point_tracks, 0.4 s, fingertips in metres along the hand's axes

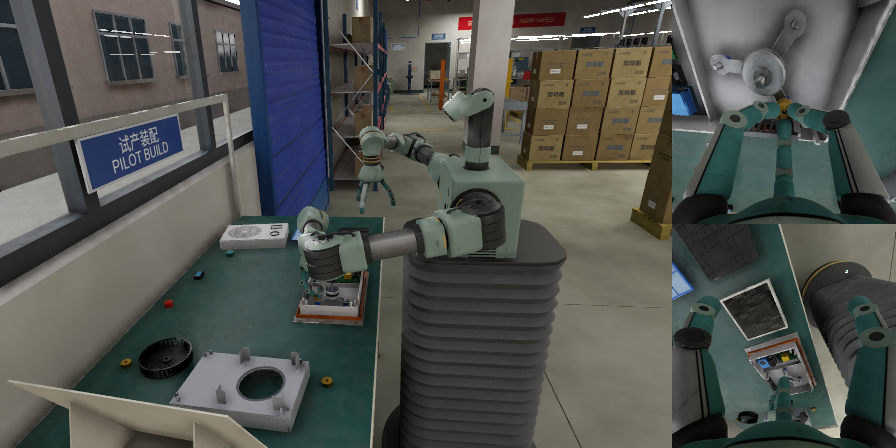R 132 -77 1562, 3 93 36, 53 29 -80, 142, tips 0 -82 147, 71 41 146, -71 41 146. L -59 213 1309, 4 93 37, 49 30 -82, 12, tips 0 13 147, 12 -7 147, -13 -7 147. Base. Camera 1545, -3 -93 -36
0: (370.3, 171.1, 1.519)
1: (357.9, 197.2, 1.627)
2: (383.7, 208.2, 1.498)
3 thumb: (0.000, -0.082, 0.147)
4 index: (0.071, 0.041, 0.146)
5 middle: (-0.071, 0.041, 0.146)
10: (314.1, 256.4, 1.265)
11: (318.6, 293.1, 1.296)
12: (314.0, 288.7, 1.322)
13 thumb: (0.000, 0.013, 0.147)
14 index: (0.012, -0.007, 0.147)
15 middle: (-0.013, -0.007, 0.147)
base: (0.000, 0.000, 0.000)

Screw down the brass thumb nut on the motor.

0: (370.5, 170.9, 1.520)
1: (358.0, 197.0, 1.627)
2: (383.9, 208.0, 1.498)
3 thumb: (0.000, -0.082, 0.146)
10: (314.5, 258.7, 1.266)
11: (316.5, 295.5, 1.297)
12: (316.9, 290.8, 1.324)
13 thumb: (0.000, 0.014, 0.146)
15 middle: (-0.009, -0.003, 0.146)
